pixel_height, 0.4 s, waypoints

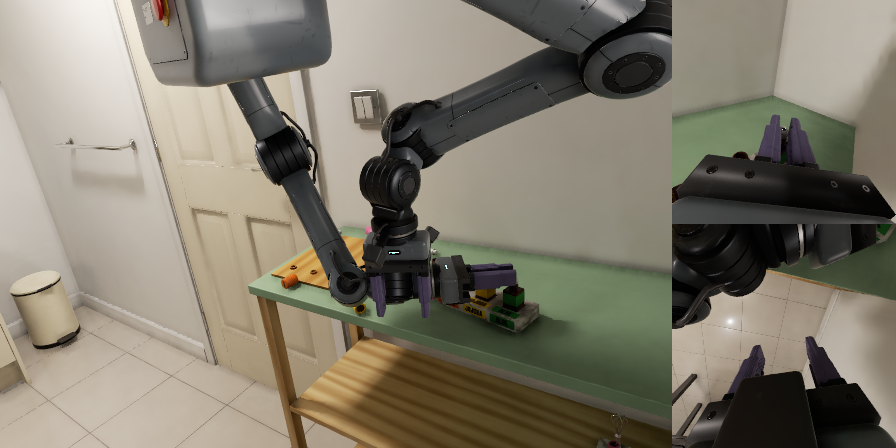R 48 415 678, 0 100 0, 97 0 -26, 60. L 248 444 788, 100 2 -8, -8 0 -100, 14. Base. Camera 538, -5 36 93, 99 14 0

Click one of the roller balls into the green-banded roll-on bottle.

R402306123 L506275091500500500486 B500500500
